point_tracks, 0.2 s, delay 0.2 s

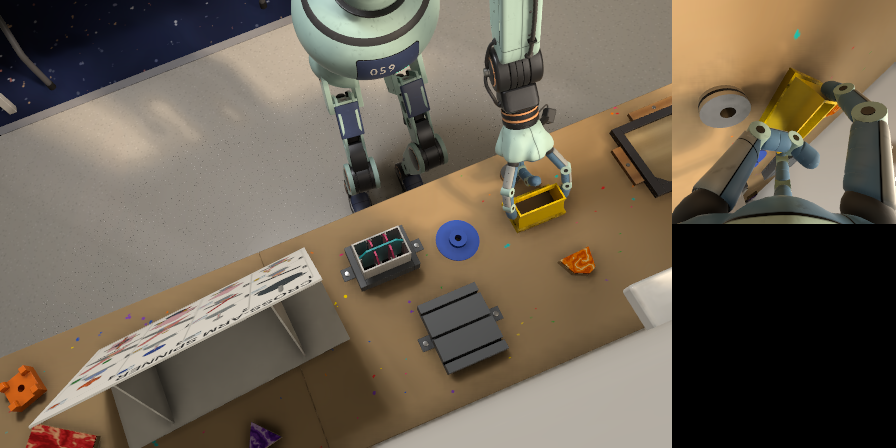R 358 -56 989, 29 79 53, 24 48 -84, 77, tips 0 27 98, 50 25 149, -51 25 149. Base. Camera 955, -10 -36 -93
0: (521.8, 135.8, 0.925)
1: (515.0, 182.0, 1.030)
2: (543.7, 204.7, 0.948)
3: (0.000, 0.027, 0.098)
4: (0.050, 0.025, 0.149)
5: (-0.051, 0.025, 0.149)
base: (0.000, 0.000, 0.000)

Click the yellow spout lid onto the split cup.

0: (523.1, 132.6, 0.916)
1: (517.9, 180.9, 1.015)
2: (542.7, 200.4, 0.945)
3: (0.000, 0.028, 0.101)
4: (0.031, 0.020, 0.149)
5: (-0.032, 0.021, 0.149)
